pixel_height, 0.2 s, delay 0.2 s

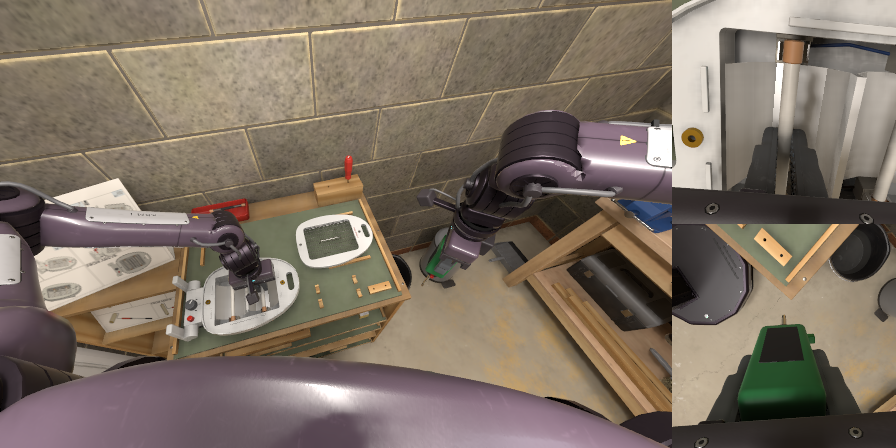R 231 449 232, 0 100 0, 48 -1 88, 42. L -227 691 260, 0 100 0, -96 0 -28, 10. Base. Head 5 54. Camera 741, 0 81 58, 100 0 0

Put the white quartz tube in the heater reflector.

R443258293500500500489 L262288037500500500491 B500500500
